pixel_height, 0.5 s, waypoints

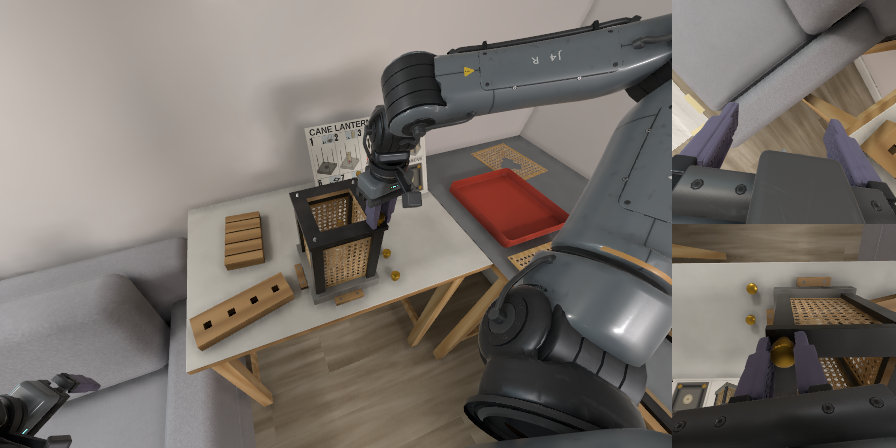R 91 421 389, 0 100 0, -87 0 -50, 24. L -469 556 55, -19 96 18, 45 -7 89, 94. Base. Head -63 48. Camera 683, 0 75 66, 100 0 0

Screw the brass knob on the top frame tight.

R377217262500501499516 L060415127500500500500 B500500500
